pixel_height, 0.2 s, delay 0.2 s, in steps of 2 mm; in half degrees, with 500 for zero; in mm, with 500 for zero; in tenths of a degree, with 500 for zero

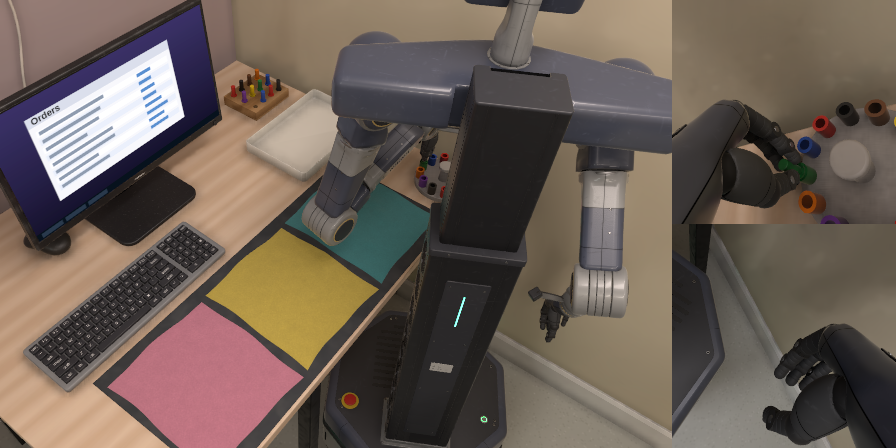R 588 1340 855, -4 96 -29, 12 30 95, 30, tips 15 24 125, 21 69 125, 4 69 125, -12 70 122, -28 72 109. L 271 1059 1194, 1 100 3, -26 3 -96, 3, tips 15 -38 124, 24 -55 126, 6 -57 125, -11 -43 56, -22 -42 51. Base. Camera 1843, 3 74 67, 100 -4 0

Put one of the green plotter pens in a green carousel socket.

R546330252500500500499t500500500i500500500m500500501r500501500l501500500 L425153392500500500504t500503500i500497500m500497500r500500500l500500500 B500500500
